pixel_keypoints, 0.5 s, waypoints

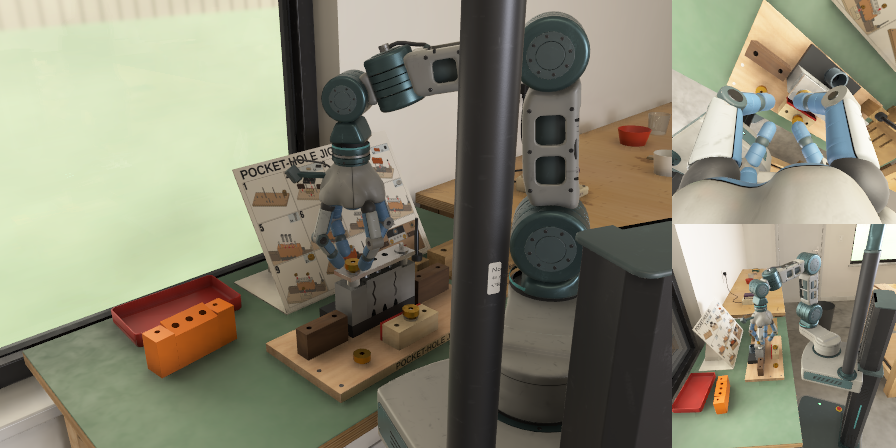R 30 49 1056, 4 93 37, 86 -22 46, 40, tips 0 -29 157, 30 0 157, 0 29 157, -30 0 157. Base. Camera 609, -4 -93 -37

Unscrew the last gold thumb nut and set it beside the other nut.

R511431530495534540532530517t500499500i500500500m500500500r499500499 B500500500
